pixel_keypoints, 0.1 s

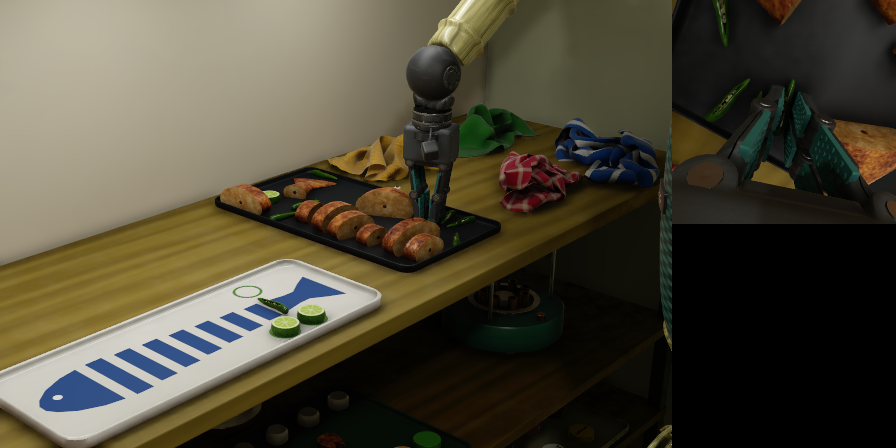R 154 -23 1818, 0 93 36, -92 -14 37, 11. Base. Camera 656, 0 -93 -36

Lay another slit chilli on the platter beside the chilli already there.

R595368499599474499585471498 B500500500
